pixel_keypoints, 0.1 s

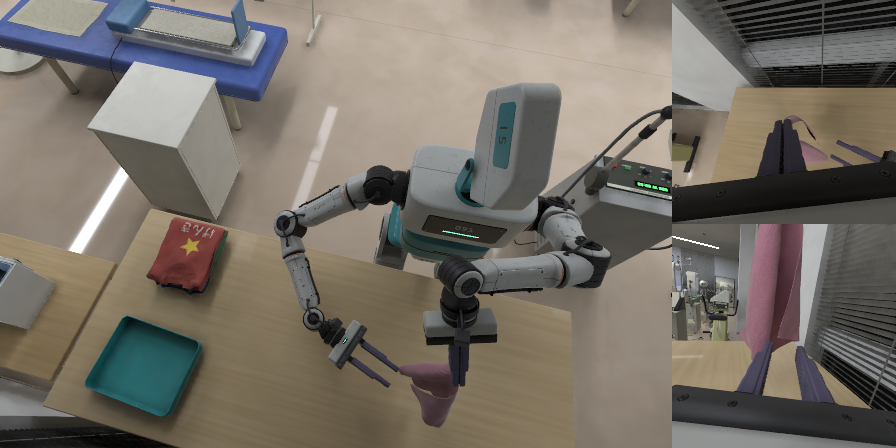R 148 414 1051, 82 53 -23, -58 72 -38, 37. L 254 320 799, 13 88 46, -99 8 13, 2. Base. Camera 2100, 2 -46 -89

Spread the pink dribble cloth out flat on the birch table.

R518696484560718486550747485 L621663500616728500623728501
